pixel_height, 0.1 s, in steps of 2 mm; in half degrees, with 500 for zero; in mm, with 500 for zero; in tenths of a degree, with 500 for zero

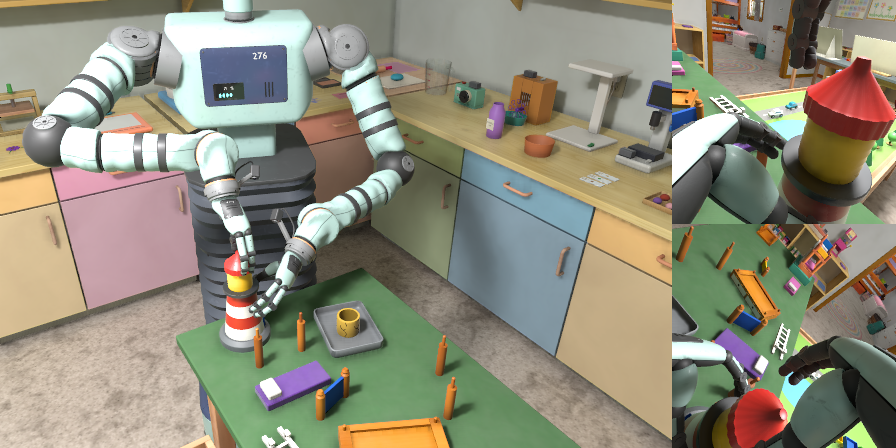R -170 577 885, 0 100 0, 41 0 -91, 70, tips 10 -3 104, 18 78 106, 4 79 106. L -156 671 889, -80 57 -19, -23 0 97, 76, tips 13 6 104, 18 -82 106, 4 -82 105. Base. Camera 1512, 0 49 87, 100 -1 0

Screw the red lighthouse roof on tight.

R233239487500488501505t504499501i499504500m500504500 L269284432500500500505t499502501i499497500m500496500 B500500500
